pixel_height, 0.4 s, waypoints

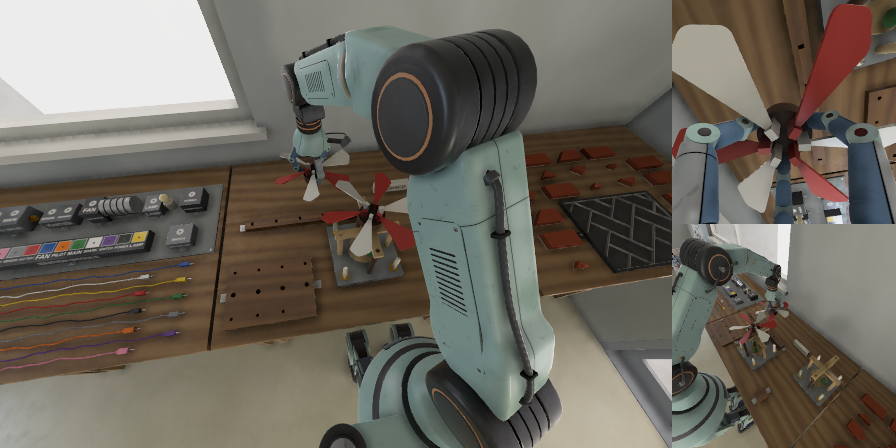R -66 495 478, -1 100 0, -59 -1 -81, 57, tips 0 -36 146, 32 19 146, -32 18 146. Base. Camera 671, 0 86 51, 100 0 0

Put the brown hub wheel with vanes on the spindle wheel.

R342150206500537499485t500521493i473484489m528486489
